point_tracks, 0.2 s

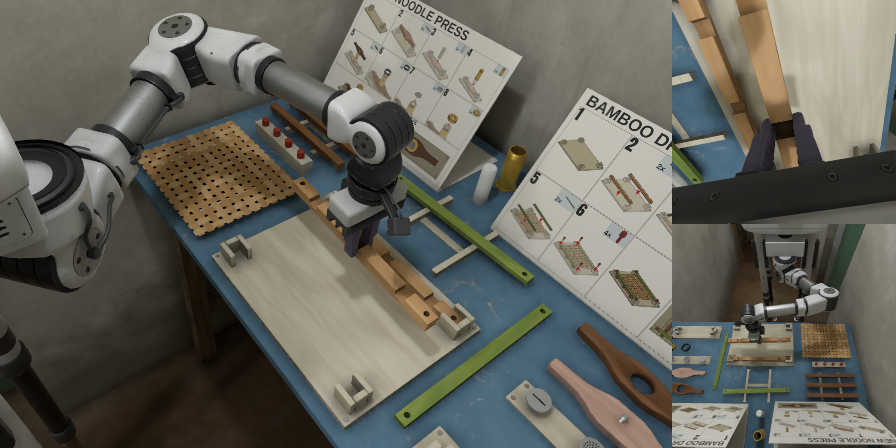R 36 31 860, -10 66 75, -79 40 -46, 21. Base. Camera 739, 7 -70 -71
0: (368.7, 189.5, 0.770)
1: (367.9, 237.5, 0.870)
2: (347.6, 248.5, 0.851)
base: (0.000, 0.000, 0.000)

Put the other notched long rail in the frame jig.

0: (338.1, 206.0, 0.744)
1: (334.2, 255.8, 0.839)
2: (323.5, 261.6, 0.830)
